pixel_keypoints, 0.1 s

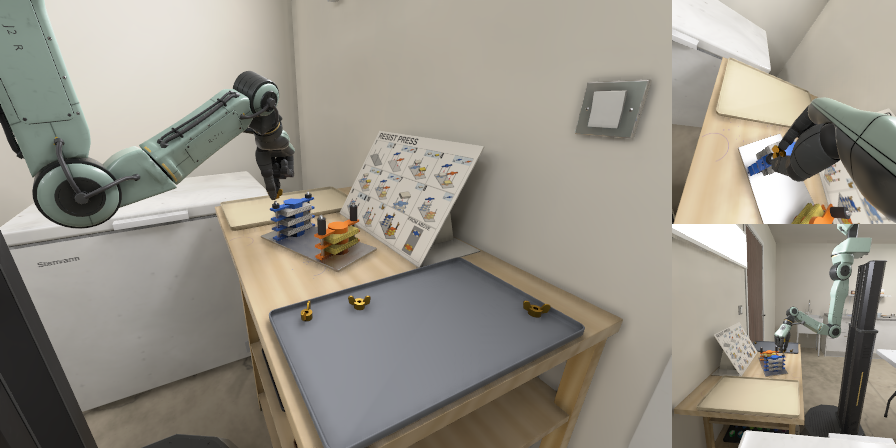R -159 -87 827, 3 93 37, 9 -37 93, 6, tips 20 39 149, 21 74 151, 8 53 78, -14 51 69. Base. Camera 373, -2 -93 -37

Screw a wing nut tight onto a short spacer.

R433378500437450505438448496t501507498i501493499m500500500r500500500 B500500500
